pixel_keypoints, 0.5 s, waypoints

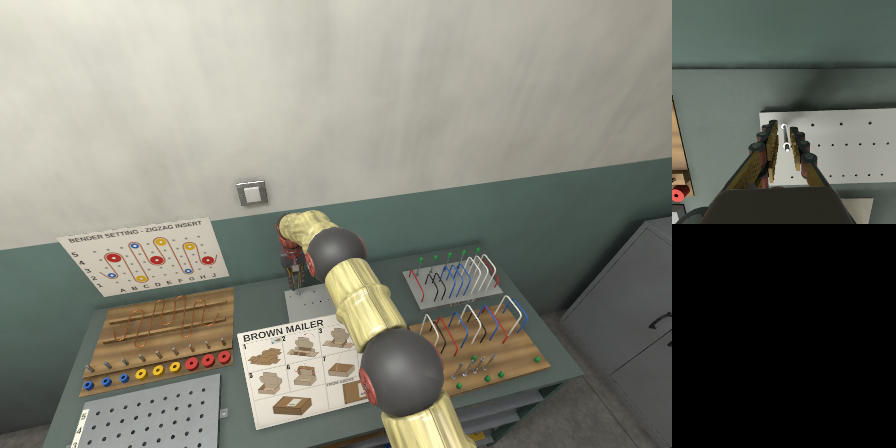R -143 212 1170, 0 74 67, 97 -17 19, 19. Base. Camera 1897, 0 -74 -67

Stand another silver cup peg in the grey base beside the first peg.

R456534461453571463466567465 B500500500
